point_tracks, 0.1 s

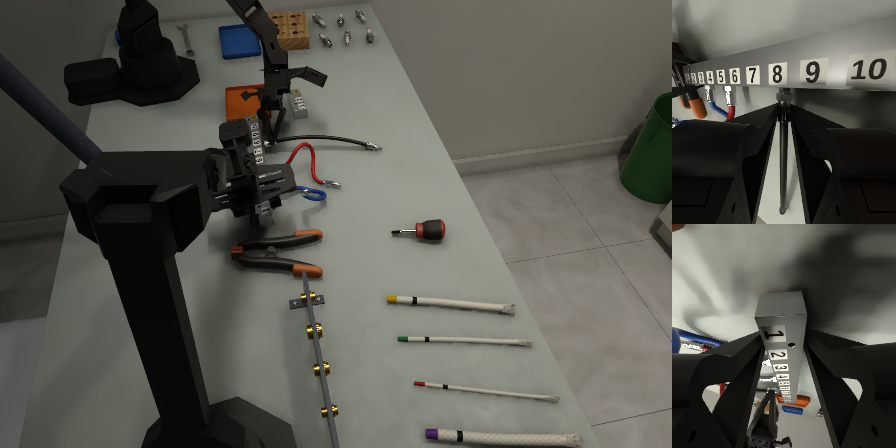R -133 -33 883, 8 25 96, -97 25 2, 30. L -128 -174 993, 2 97 26, -2 -26 97, 10. Camera 672, 0 -65 -76
0: (244.5, 183.0, 0.767)
1: (275.2, 201.5, 0.883)
2: (248.8, 208.4, 0.884)
10: (269.5, 76.9, 0.962)
11: (273.4, 137.4, 1.008)
12: (271.8, 138.7, 0.978)

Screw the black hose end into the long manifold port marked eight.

0: (244.5, 183.0, 0.767)
1: (274.1, 201.8, 0.883)
2: (249.9, 208.1, 0.883)
10: (269.8, 78.0, 0.981)
11: (273.7, 138.5, 1.007)
12: (271.8, 137.6, 0.981)
